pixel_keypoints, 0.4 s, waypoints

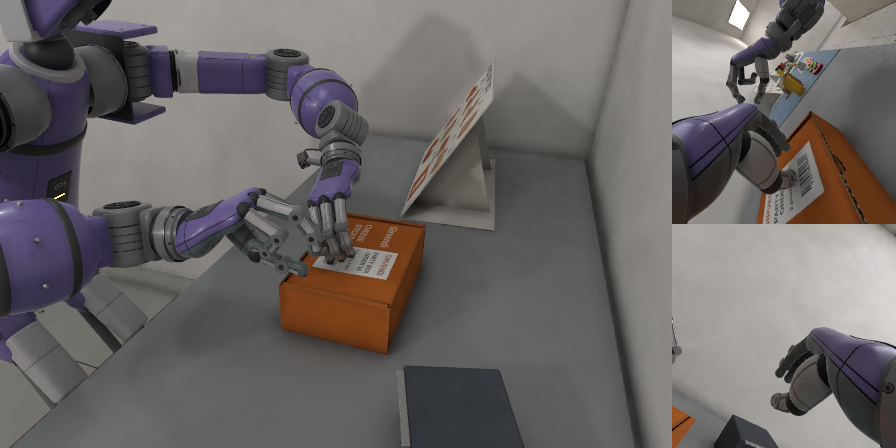R -35 35 560, 84 54 2, 46 -71 -52, 22, tips 15 28 124, 23 65 126, 7 66 125, -10 41 66. L 4 41 744, 22 98 2, 34 -10 93, 27, tips 15 -28 123, 21 -71 125, 4 -71 125, -12 -71 122. Base. Camera 1336, 0 -88 -47

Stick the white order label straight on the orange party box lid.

R379460500462562498476528502m500500500r500500500 L472418505496530509482537500t501506501i500501500m500500500r500500500 B500500500
